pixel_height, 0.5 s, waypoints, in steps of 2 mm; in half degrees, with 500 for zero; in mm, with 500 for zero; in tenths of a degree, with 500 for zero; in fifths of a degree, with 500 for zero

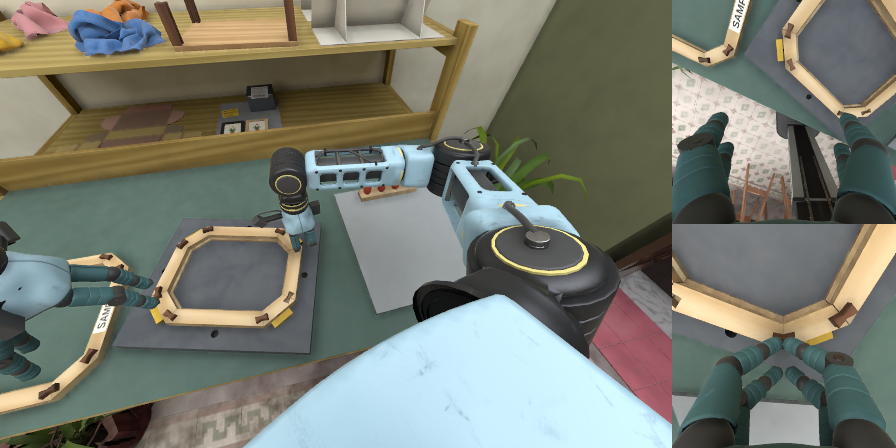R -86 501 341, 0 100 0, -36 -1 93, 0, tips 19 -9 131, 19 7 130, -19 9 130, -19 -9 131. L -321 325 92, 0 100 0, 78 0 62, 112, tips 19 66 131, 19 -66 131, -19 -66 131, -19 66 131. Base. Head -39 52. Camera 1429, 0 79 62, 100 0 0

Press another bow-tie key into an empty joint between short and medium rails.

R302243456500500500506t500499500i500505502m500501500r500499500 L090321552500500500500 B500500500
